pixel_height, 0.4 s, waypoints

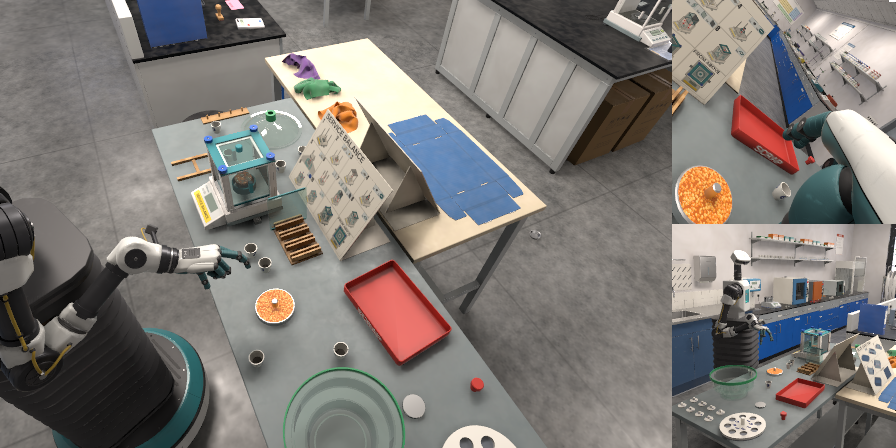R -220 919 593, 47 88 -3, 84 -44 33, 96, tips 15 -12 123, 23 106 124, 6 106 125, -10 40 66, -21 39 60. Base. Camera 1123, 5 76 64, 100 -6 0

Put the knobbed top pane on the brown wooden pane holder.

R225273204t500500500i500500500m500500500r500500500l500500500 B498520573
